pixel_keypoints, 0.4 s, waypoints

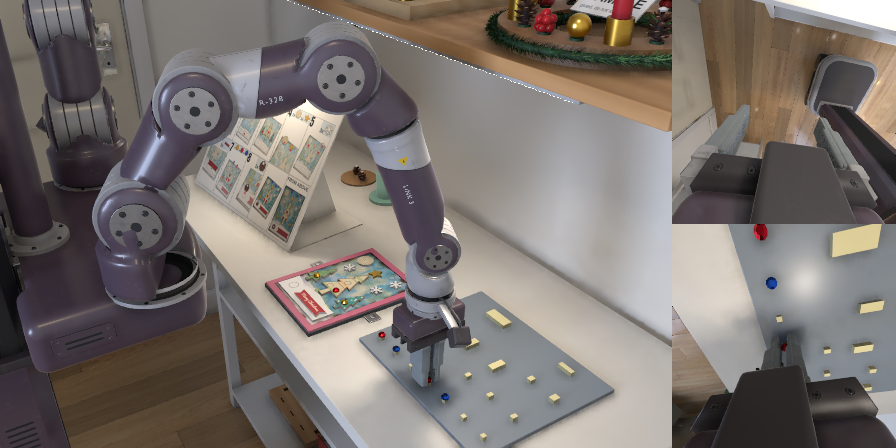R 134 221 1014, 2 87 49, 87 -26 43, 11. L -503 -109 1452, 3 88 48, 49 40 -77, 94. Base. Camera 1495, -3 -88 -48

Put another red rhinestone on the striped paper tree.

R574578524566679525576673520 L254343500 B500500500
